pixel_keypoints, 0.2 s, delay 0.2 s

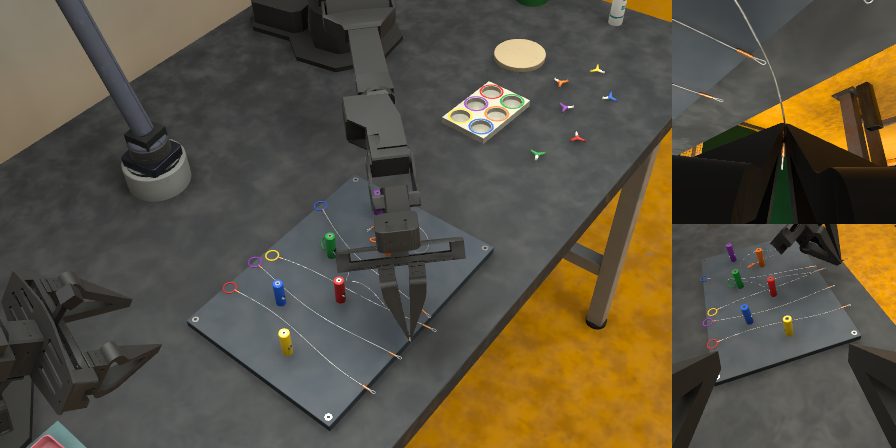R -203 105 785, 68 1 73, 57 61 -55, 66. L 86 125 930, 12 99 2, 99 -12 -8, 1. Camera 819, -7 -69 -72

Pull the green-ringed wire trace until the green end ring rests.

R181671500280611500317699500 L545515503560665495546666499
